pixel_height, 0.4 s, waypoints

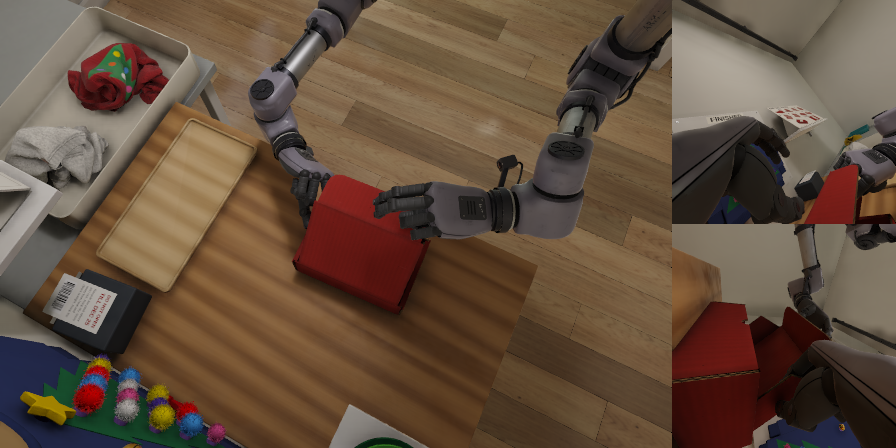R -68 782 284, -8 29 -95, 77 -59 -25, 2, tips 11 39 123, 21 50 125, 5 62 123, -12 43 56, -28 40 51. L 67 658 255, -78 62 3, 62 78 8, 53, tips 15 -13 124, 24 -80 125, 5 -80 125, -11 -40 66, -27 -38 59. Base. Camera 890, -3 94 34, 100 3 0

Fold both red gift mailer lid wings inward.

R312221107500500500498t501504499i500494498m500497499r500500500l500500500 L384213211501500500499t500500500i500501500m500500500r500500500l500500500 B500500500
